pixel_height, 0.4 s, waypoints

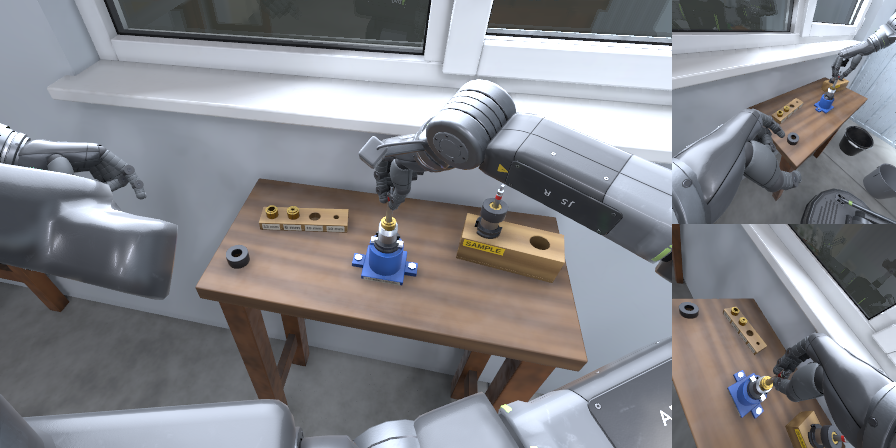R 77 414 470, -5 100 4, -33 -6 94, 2, tips 15 36 125, 24 53 125, 7 53 126, -10 41 60, -21 40 55. L -345 401 450, 54 73 -42, -60 0 -80, 39, tips 15 -9 124, 15 -84 125, 7 -43 74, -10 -40 66, -21 -39 59. Camera 586, -2 71 71, 100 2 0

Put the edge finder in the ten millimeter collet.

R389203157500500500499t500506498i499499500m500497498r500500499l500500500 L116203184500500500501t500500500i500500500m500500500r500500500l501500499
